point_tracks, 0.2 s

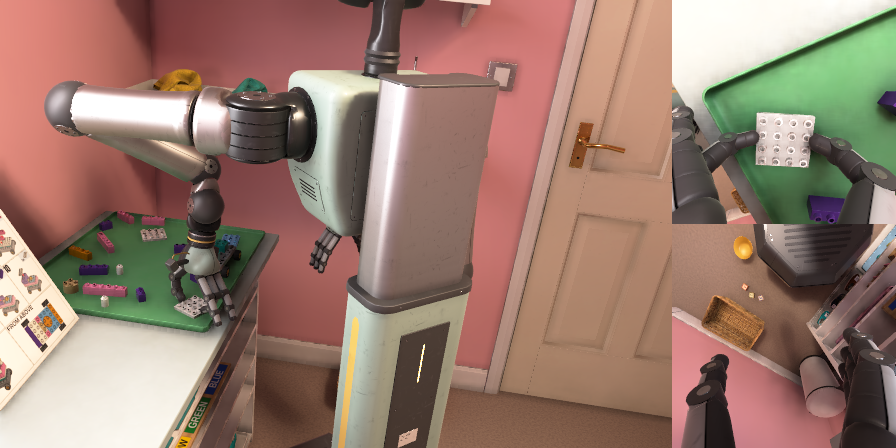R 12 96 1580, -9 92 39, -85 14 -51, 126, tips 0 -75 145, 23 74 147, 0 74 147, -23 74 147. L -320 183 1290, -19 95 25, -83 -29 48, 52, tips 0 36 132, 23 -98 133, 0 -34 134, -23 -98 133. Base. Camera 716, 9 -92 -39
0: (343.7, 217.8, 1.533)
1: (361.7, 253.8, 1.618)
2: (316.4, 262.8, 1.543)
3: (0.000, -0.075, 0.145)
4: (0.023, 0.074, 0.147)
5: (0.000, 0.074, 0.147)
6: (-0.023, 0.074, 0.147)
10: (198.3, 254.6, 1.260)
11: (180.2, 299.3, 1.307)
12: (203.2, 310.9, 1.272)
13: (0.000, 0.036, 0.132)
14: (0.023, -0.098, 0.133)
15: (0.000, -0.034, 0.134)
16: (-0.023, -0.098, 0.133)
base: (0.000, 0.000, 0.000)

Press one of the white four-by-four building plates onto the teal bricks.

0: (343.7, 217.8, 1.533)
1: (361.6, 253.8, 1.618)
2: (316.4, 262.8, 1.543)
10: (198.1, 253.5, 1.258)
11: (182.3, 299.6, 1.302)
12: (200.7, 308.6, 1.275)
13: (0.000, 0.031, 0.132)
14: (0.023, -0.092, 0.138)
15: (0.000, -0.026, 0.133)
16: (-0.023, -0.092, 0.138)
